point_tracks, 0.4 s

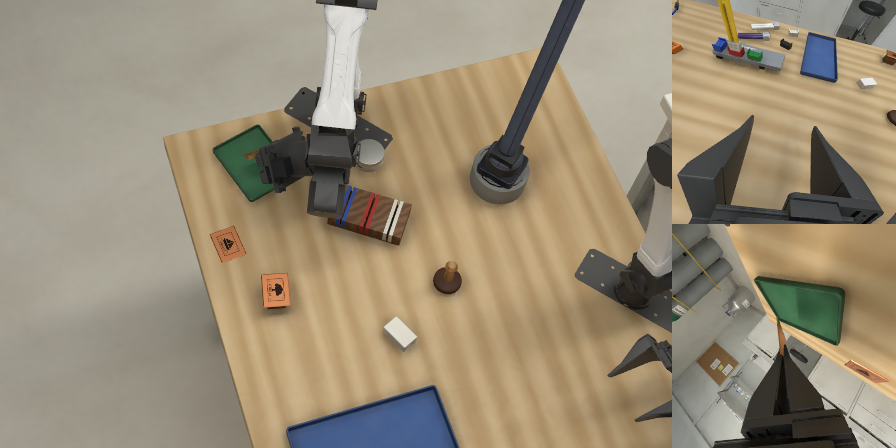R -118 -123 1922, -79 -1 61, 22 93 30, 1. L 438 255 1676, -78 56 27, -40 -79 47, 75. Camera 1696, 4 -48 -87
0: (321.4, 149.0, 1.849)
1: (265.1, 145.8, 1.919)
2: (268.0, 157.2, 1.925)
10: (697.4, 351.4, 1.644)
11: (611.3, 366.7, 1.699)
12: (644.3, 421.3, 1.654)

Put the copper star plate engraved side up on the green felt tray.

0: (311.6, 151.5, 1.861)
1: (256.1, 144.9, 1.930)
2: (258.5, 155.9, 1.936)
